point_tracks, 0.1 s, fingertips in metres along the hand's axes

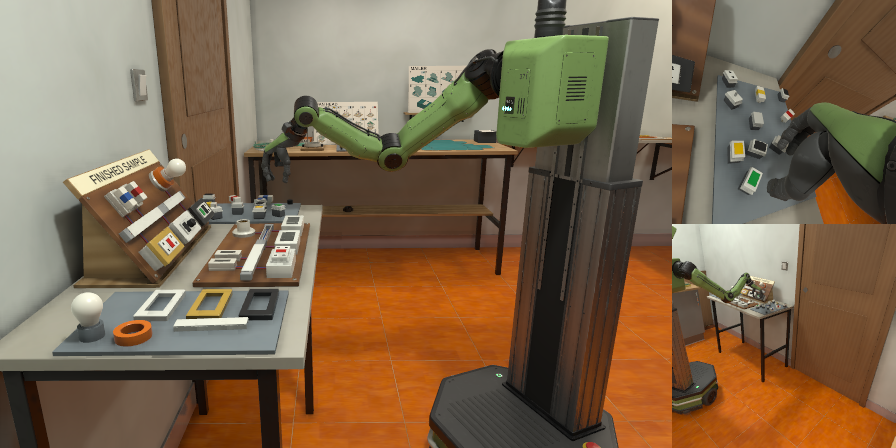R -174 -139 1441, 1 95 31, -81 -17 56, 42, tips 15 18 125, 23 76 126, 7 75 125, -10 40 66. Base. Camera 1200, -1 -96 -28
0: (274.6, 135.6, 1.404)
1: (284.5, 177.5, 1.423)
2: (269.0, 175.1, 1.458)
3 thumb: (0.015, 0.018, 0.125)
4 index: (0.023, 0.076, 0.126)
5 middle: (0.007, 0.075, 0.125)
6 ring: (-0.010, 0.040, 0.066)
base: (0.000, 0.000, 0.000)

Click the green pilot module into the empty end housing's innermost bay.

0: (274.6, 138.4, 1.406)
1: (284.3, 180.2, 1.425)
2: (268.9, 177.7, 1.460)
